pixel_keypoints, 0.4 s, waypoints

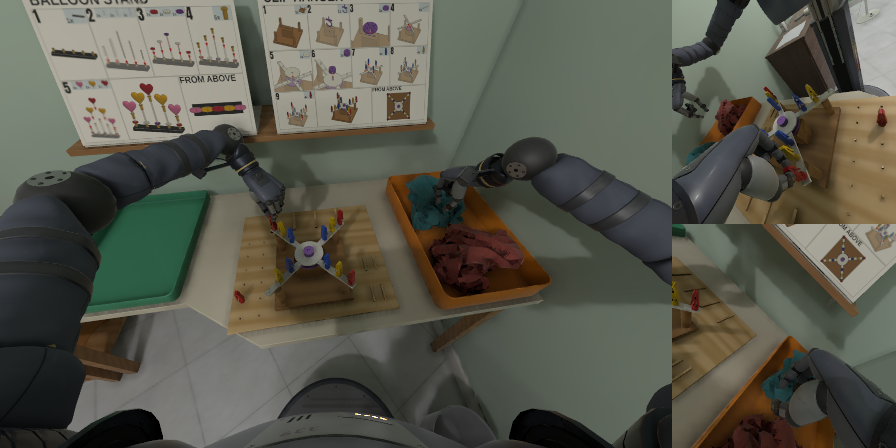R 287 -56 599, 0 66 75, -32 -72 62, 8, tips 15 31 125, 16 63 126, 6 44 74, -10 40 66, -21 39 60. L -185 -22 644, 2 67 74, -81 -42 41, 0, tips 15 -36 124, 16 -55 125, 7 -45 63, -10 -43 56, -22 -41 51. Base. Head 0 49. Camera 636, 0 -66 -75

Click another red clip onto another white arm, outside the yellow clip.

R624410501608472505603464496t500500500i500500500m500500500r500500500l500500500 L425442514434489512438493512t502487495i502512496m500500500r500500500l501501501 B500500500
